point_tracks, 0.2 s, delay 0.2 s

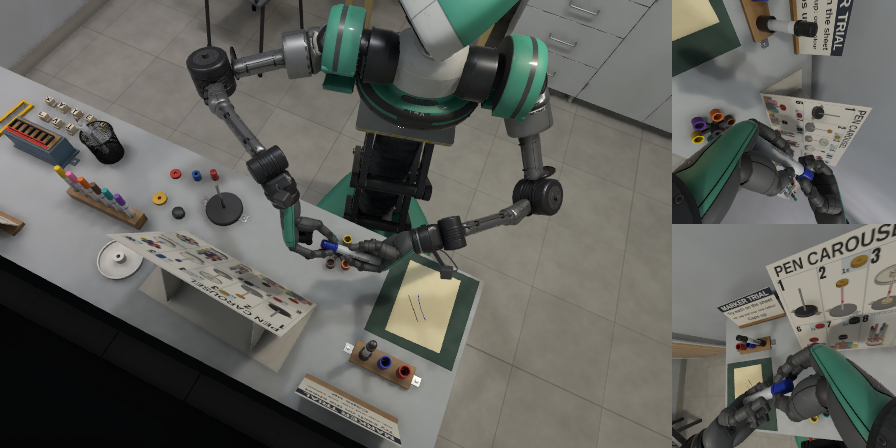R -15 46 893, 83 34 43, -49 82 29, 10, tips 15 33 124, 24 58 125, 6 59 124, -10 43 56, -22 41 51. L 35 60 914, -95 -21 -25, 32 -67 -67, 9, tips 15 -35 124, 24 -60 125, 6 -57 124, -10 -43 56, -22 -42 51. Base. Camera 1072, 7 -44 -90
0: (278.1, 225.6, 0.841)
1: (331.3, 238.6, 0.888)
2: (324.5, 250.1, 0.897)
3: (0.015, 0.033, 0.124)
4: (0.024, 0.058, 0.125)
5: (0.006, 0.059, 0.124)
6: (-0.010, 0.043, 0.056)
7: (-0.022, 0.041, 0.051)
10: (400.4, 260.5, 0.944)
11: (353.2, 246.3, 0.905)
12: (348.7, 254.5, 0.924)
13: (0.015, -0.035, 0.124)
14: (0.024, -0.060, 0.125)
15: (0.006, -0.057, 0.124)
16: (-0.010, -0.043, 0.056)
17: (-0.022, -0.042, 0.051)
base: (0.000, 0.000, 0.000)

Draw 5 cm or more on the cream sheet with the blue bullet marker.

0: (282.0, 226.5, 0.844)
1: (333.8, 240.7, 0.894)
2: (329.4, 248.2, 0.900)
3: (0.017, 0.055, 0.115)
4: (0.021, 0.047, 0.121)
5: (0.005, 0.048, 0.120)
7: (-0.022, 0.041, 0.052)
10: (395.2, 258.5, 0.938)
11: (347.0, 245.0, 0.902)
12: (343.9, 250.7, 0.915)
13: (0.017, -0.049, 0.119)
14: (0.023, -0.054, 0.123)
15: (0.006, -0.052, 0.122)
16: (-0.010, -0.043, 0.057)
